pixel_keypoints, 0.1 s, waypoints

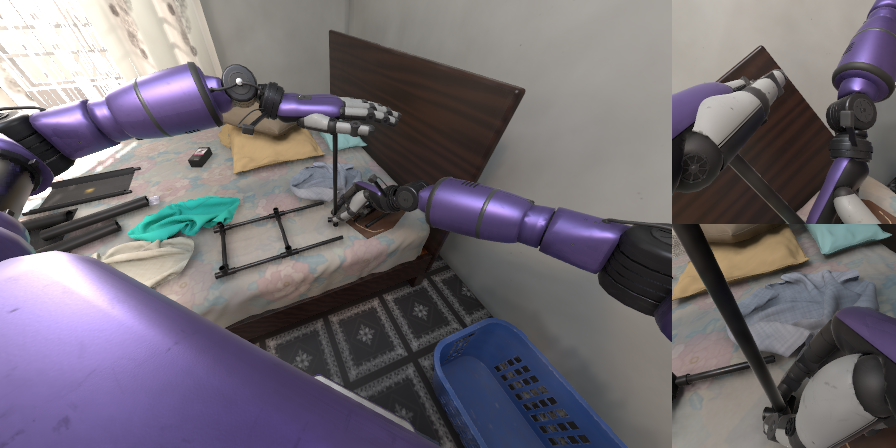R 0 -40 915, -73 53 43, -1 -64 77, 5, tips 24 59 217, 28 104 218, 12 78 114, -18 74 102, -38 72 92. L 29 -215 717, 46 58 68, -88 38 27, 52, tips 97 -182 130, 47 -251 169, 8 -268 179, -31 -254 170, -70 -215 149. Camera 673, -1 -69 -72

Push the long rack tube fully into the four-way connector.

R522459504499487509499484499t500504499i499499500m499500502r500499501l501499502 L490362528499415522516402526t500500500i500500500m500500500r500500500l500500500
